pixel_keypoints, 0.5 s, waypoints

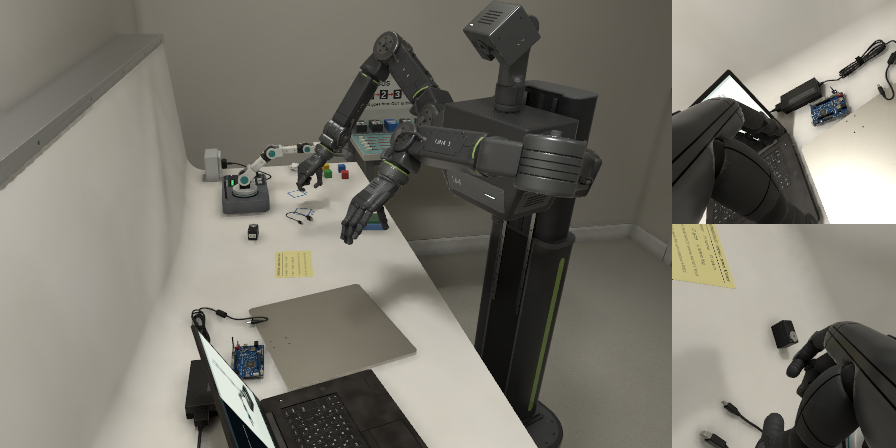R -85 -108 1715, -12 83 55, -78 26 -57, 22, tips 13 16 90, 14 63 92, 5 37 62, -8 34 55, -18 33 50. L 61 14 1110, -1 90 44, 87 -21 45, 81, tips 13 10 103, 18 -89 104, 3 -90 105, -11 -90 102, -24 -88 86. Base. Camera 1525, 1 -90 -44

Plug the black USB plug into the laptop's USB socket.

R479430542479475540471478543t500500500i499500499m500500500r500500500l500500500 L530427500 B500500500
